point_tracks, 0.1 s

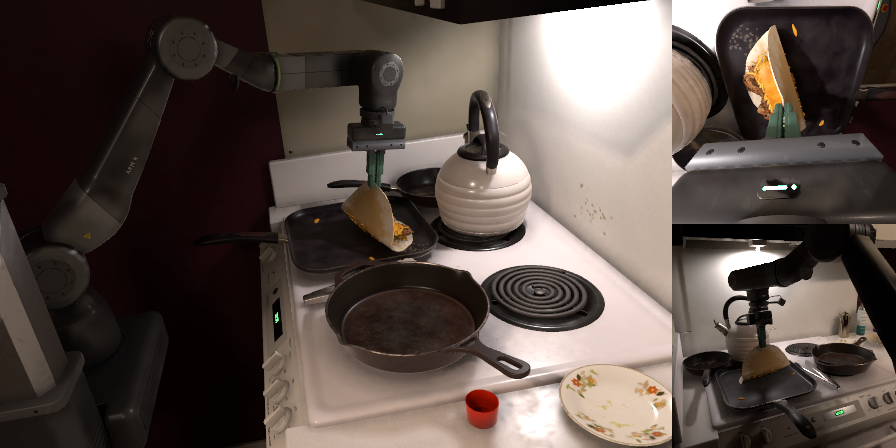R 80 -90 1134, -1 91 41, -98 8 -21, 2. Camera 557, -10 -90 -43
0: (375.7, 123.5, 1.085)
1: (378.3, 179.7, 1.136)
2: (368.2, 180.4, 1.131)

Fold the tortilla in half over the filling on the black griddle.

0: (375.6, 123.4, 1.085)
1: (379.0, 179.6, 1.136)
2: (367.3, 180.3, 1.131)
